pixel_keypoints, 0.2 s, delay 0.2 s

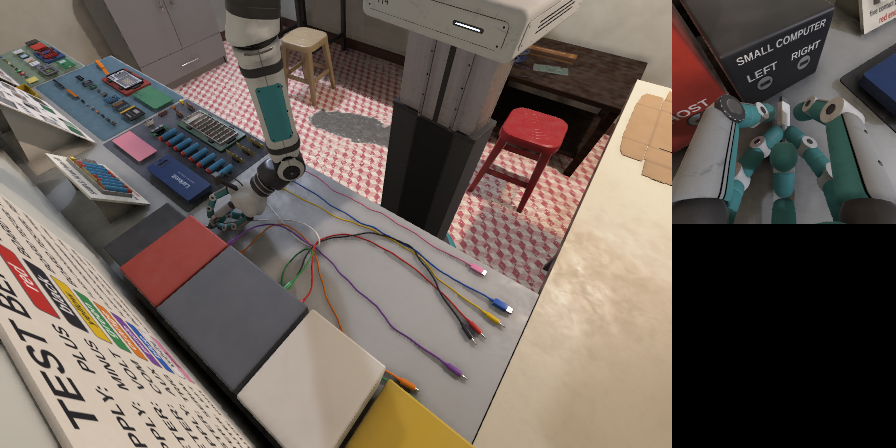R -300 -5 818, -75 56 35, 31 -18 93, 23, tips 0 -29 146, 28 -9 147, 5 6 146, 12 -17 93, -8 -3 146. Base. Camera 669, -3 -60 -80

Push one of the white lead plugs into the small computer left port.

R422445505388477528398476516t500500500i500500500m499498499r500500500l502502499 B500500500
